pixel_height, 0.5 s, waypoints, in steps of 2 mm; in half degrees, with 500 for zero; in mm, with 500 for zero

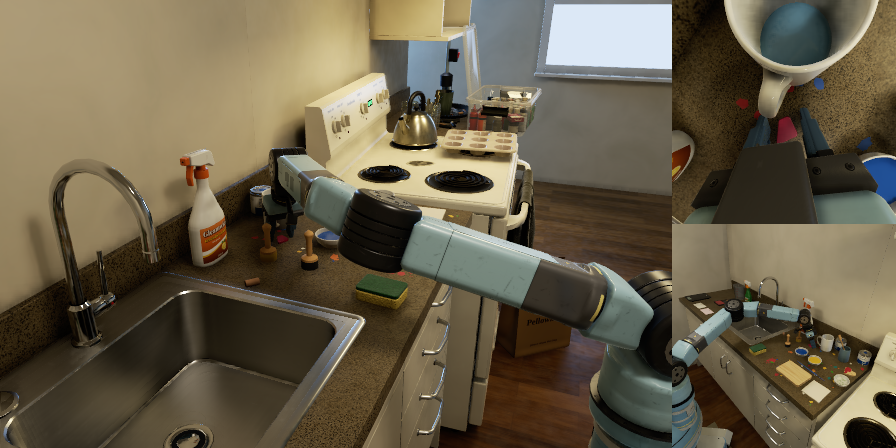R -152 580 1279, -17 93 34, 89 0 45, 44. Camera 1507, 0 40 92, 100 1 0

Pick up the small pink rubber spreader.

R279233462500500500460
